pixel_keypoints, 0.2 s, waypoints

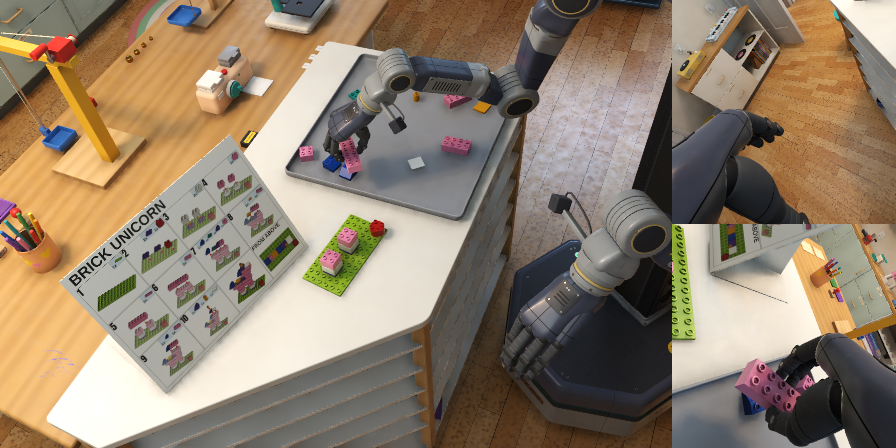R 32 -161 1473, 9 48 87, -96 27 -4, 26, tips 15 28 124, 23 69 125, 6 69 125, -10 42 56, -22 42 51. L 302 170 977, 14 62 78, 86 -46 22, 96, tips 15 12 123, 21 -106 124, 4 -106 125, -13 -107 122, -28 -104 102. Base. Camera 1139, -14 -62 -78

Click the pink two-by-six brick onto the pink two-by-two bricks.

R498368479512415479497417482t502518494i499490498m500490497r500499501l500500500 L710605500 B500500500
